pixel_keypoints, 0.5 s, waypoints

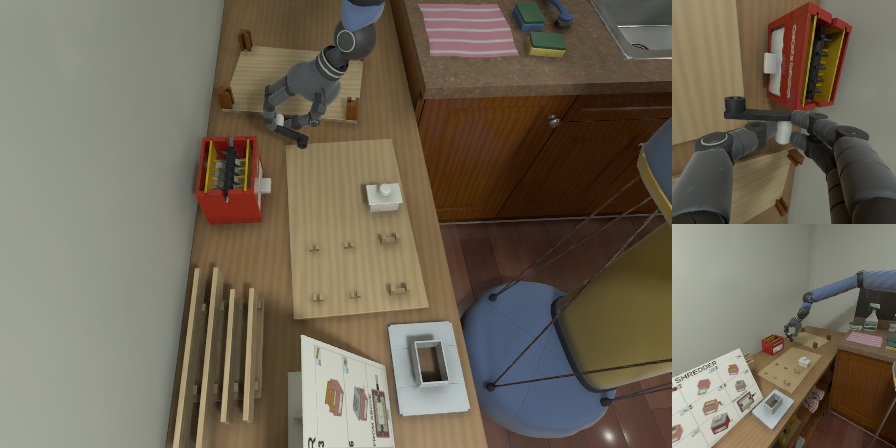R -123 -231 912, -60 39 70, -80 -25 -55, 14, tips 0 -19 175, 15 17 177, -15 18 177. Base. Camera 843, 2 -51 -86

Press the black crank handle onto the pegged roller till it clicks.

R426267572398315548391309555t500527487i500478490m500478490 B500500499
